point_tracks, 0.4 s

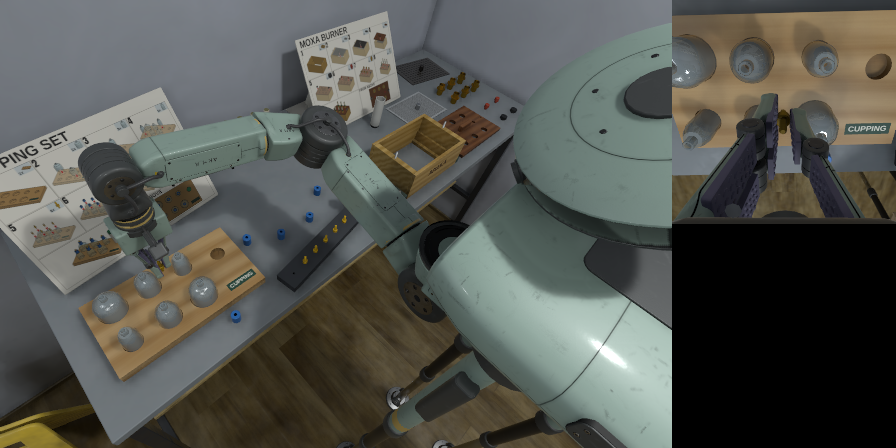R -351 77 716, -11 61 79, 74 -48 47, 10. Base. Camera 1610, 11 -61 -79
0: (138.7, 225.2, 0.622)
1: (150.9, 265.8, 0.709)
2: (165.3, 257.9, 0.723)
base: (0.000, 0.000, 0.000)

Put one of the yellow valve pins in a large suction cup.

0: (72.8, 241.0, 0.581)
1: (94.1, 281.5, 0.669)
2: (109.8, 273.0, 0.683)
